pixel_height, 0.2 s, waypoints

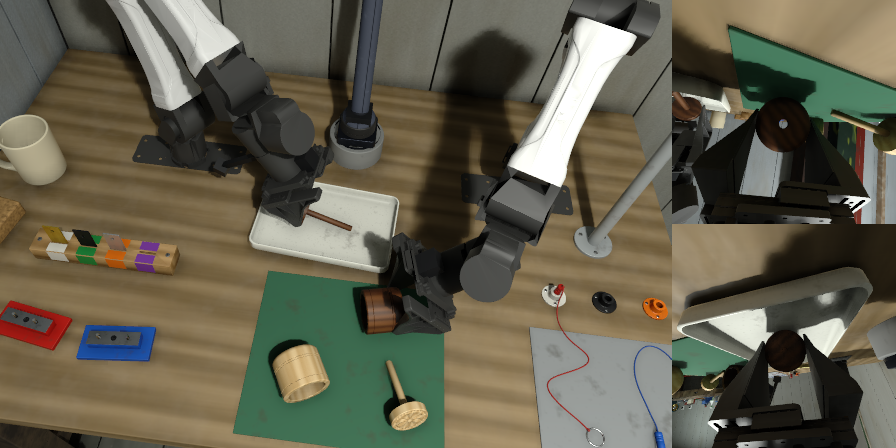R -26 714 535, 55 83 -14, 23 1 97, 49. L 126 707 352, -77 63 -7, 8 -1 -100, 64. Camera 741, 4 81 58, 100 -5 0

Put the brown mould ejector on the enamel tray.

R299210027499501499495 L396309034500500500495
